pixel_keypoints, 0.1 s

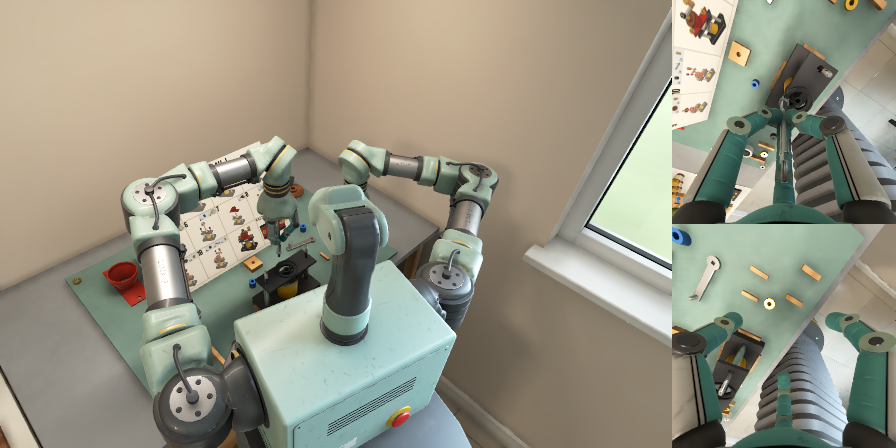R 38 22 1218, -6 74 67, 72 50 -49, 102, tips 0 -59 147, 51 30 147, -51 30 146. L -144 34 1111, -6 74 67, 96 -13 24, 3, tips 0 10 146, 8 -5 147, -7 -4 147. Base. Camera 986, 6 -74 -67

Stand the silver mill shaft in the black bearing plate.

R517460500498495499528527502t500500500i500500500m500500500 L449471485452526485446527487t500491495i487507492m513507492 B500500500
